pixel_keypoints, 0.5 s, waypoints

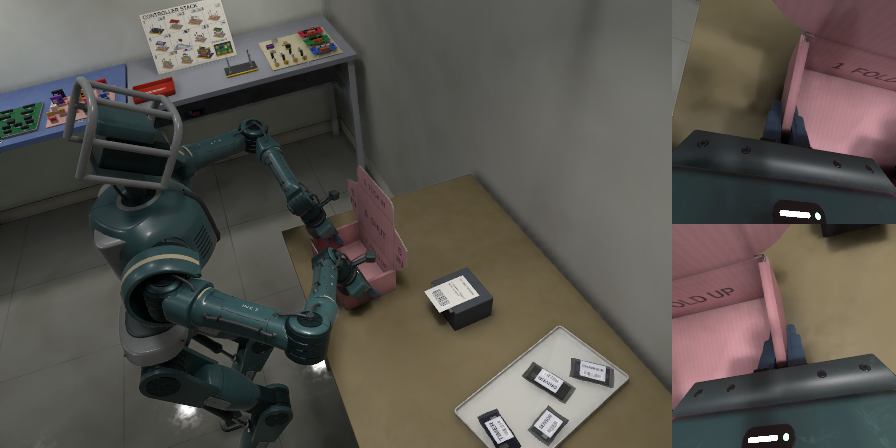R 102 185 1399, 59 43 68, 41 57 -72, 10. L 5 47 1556, 49 51 71, 40 59 -70, 9. Base. Camera 1113, -12 -73 -67

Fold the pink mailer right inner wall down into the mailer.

R512582509535603506538610510 L480492501503526503500519499 B500500500
